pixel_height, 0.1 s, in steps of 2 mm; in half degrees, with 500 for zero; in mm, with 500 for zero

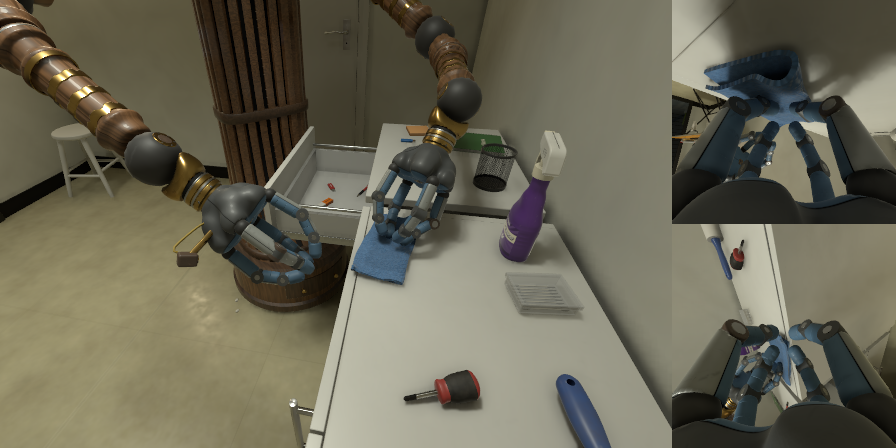R -57 370 401, 80 55 -23, -10 51 86, 28, tips 0 -24 179, 23 0 178, 0 23 179, -23 0 178. L 113 390 508, -44 75 -49, 88 46 -7, 28, tips 0 24 179, 24 1 179, 0 -23 179, -24 0 179. Camera 1223, 0 59 81, 100 1 0

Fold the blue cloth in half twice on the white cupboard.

R300263424534522488508t500497500i504500500m500504500r496500500 L388232414500500500504t500504502i504501502m500500500r500500500
